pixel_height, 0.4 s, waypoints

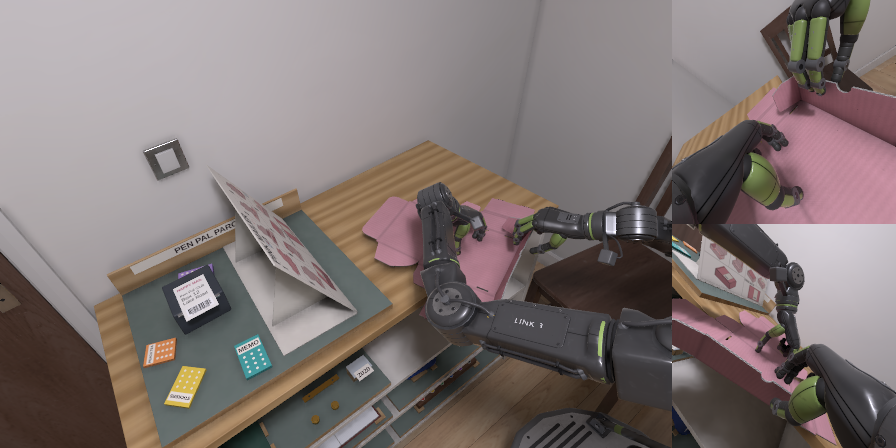R 378 721 690, -35 90 27, -74 -44 50, 28, tips 15 25 125, 23 68 126, 6 68 125, -10 40 66, -21 39 60. L 259 767 756, 5 100 -4, -80 2 -60, 63, tips 15 -8 124, 23 -85 125, 7 -86 126, -10 -40 66, -22 -40 59. Base. Camera 785, -8 66 75, 99 12 0

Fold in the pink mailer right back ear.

R522246050500500500501t501500500i500500500m500501500r500500500l501500500 L466245010498500502499t499500500i500500500m500502502r500501500l500500500 B500500501
